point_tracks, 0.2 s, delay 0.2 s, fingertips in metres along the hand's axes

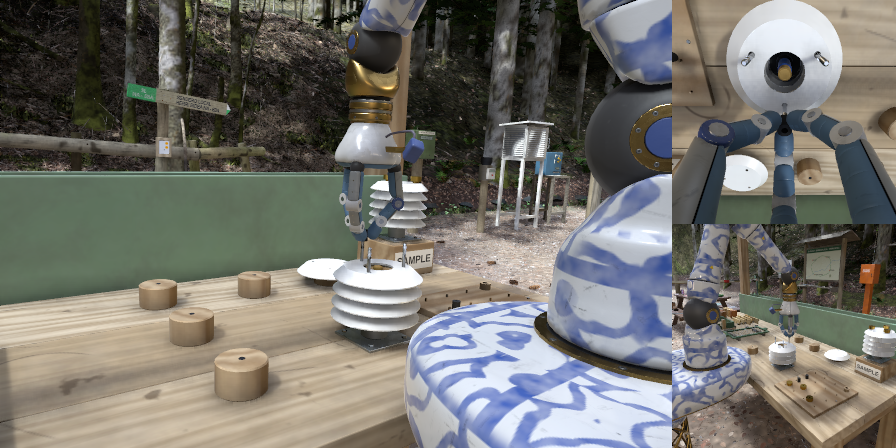R 40 8 694, -5 99 16, -99 -3 -10, 7, tips 0 -11 146, 10 6 147, -10 6 147. Camera 266, 4 -99 -16
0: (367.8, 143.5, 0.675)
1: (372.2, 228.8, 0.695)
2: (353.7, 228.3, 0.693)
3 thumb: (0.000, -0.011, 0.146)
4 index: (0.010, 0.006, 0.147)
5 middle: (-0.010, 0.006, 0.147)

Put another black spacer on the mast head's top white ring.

0: (366.8, 162.0, 0.679)
1: (369.0, 246.3, 0.699)
2: (355.2, 246.0, 0.697)
3 thumb: (0.000, 0.000, 0.140)
4 index: (-0.008, -0.003, 0.136)
5 middle: (0.008, -0.003, 0.136)
